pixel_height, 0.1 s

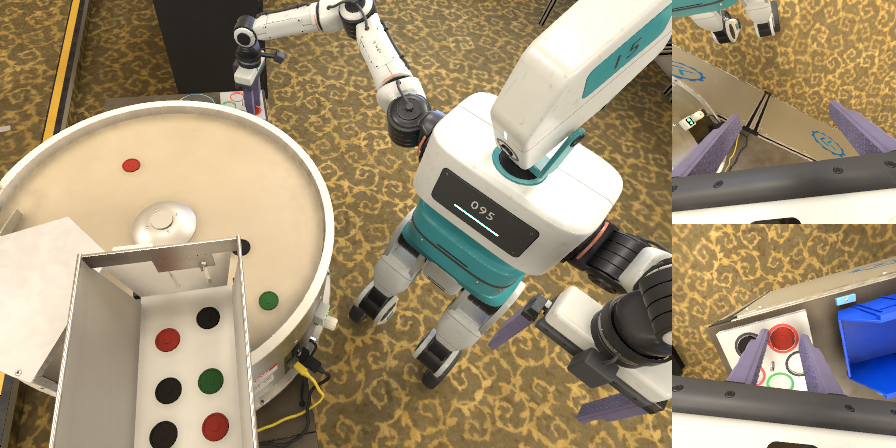R -169 948 1010, 0 100 -1, -21 -1 -98, 45. L 335 576 137, 0 100 0, 74 0 -67, 128. Base. Camera 975, 8 84 53, 100 -9 0

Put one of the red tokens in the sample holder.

R253106026500500500501 L540373398 B500500500
